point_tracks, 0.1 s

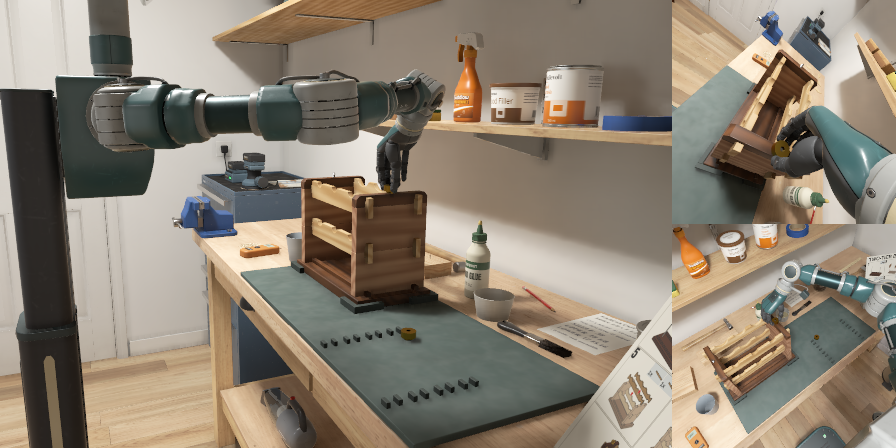R 118 -87 1228, 0 98 21, -35 -19 92, 23, tips 15 26 126, 21 64 127, 4 64 127, -12 63 121, -28 63 109. Base. Camera 448, 1 -98 -21
0: (389.9, 128.3, 1.203)
1: (393.0, 184.8, 1.208)
2: (384.5, 182.3, 1.248)
3: (0.015, 0.026, 0.126)
4: (0.021, 0.064, 0.127)
5: (0.004, 0.064, 0.127)
6: (-0.012, 0.063, 0.121)
7: (-0.028, 0.063, 0.109)
base: (0.000, 0.000, 0.000)

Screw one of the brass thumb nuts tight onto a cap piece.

0: (390.1, 128.8, 1.203)
1: (391.6, 184.8, 1.215)
2: (386.2, 183.3, 1.240)
3: (0.018, 0.053, 0.115)
4: (0.020, 0.053, 0.121)
5: (0.004, 0.061, 0.123)
6: (-0.012, 0.061, 0.121)
7: (-0.028, 0.064, 0.109)
base: (0.000, 0.000, -0.001)
